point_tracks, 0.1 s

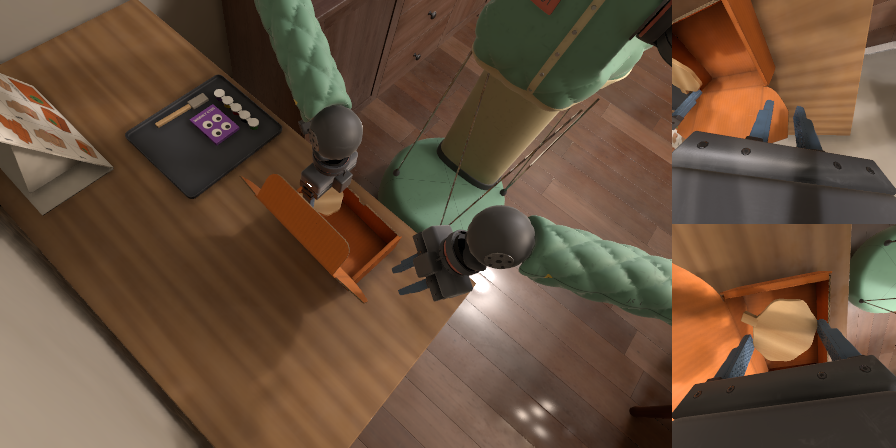R -24 -64 861, -11 41 90, 67 -64 38, 87. L 120 98 726, -52 39 76, 25 92 -30, 29. Base. Camera 866, 11 -42 -90
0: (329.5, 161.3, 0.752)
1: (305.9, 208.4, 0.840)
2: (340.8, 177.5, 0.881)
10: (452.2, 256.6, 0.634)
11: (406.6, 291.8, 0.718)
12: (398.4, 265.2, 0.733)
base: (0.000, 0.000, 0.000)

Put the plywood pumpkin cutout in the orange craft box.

0: (346.3, 181.9, 0.757)
1: (322.0, 224.7, 0.847)
2: (355.0, 197.3, 0.883)
10: (452.6, 257.0, 0.634)
11: (407.0, 292.1, 0.719)
12: (398.8, 265.6, 0.733)
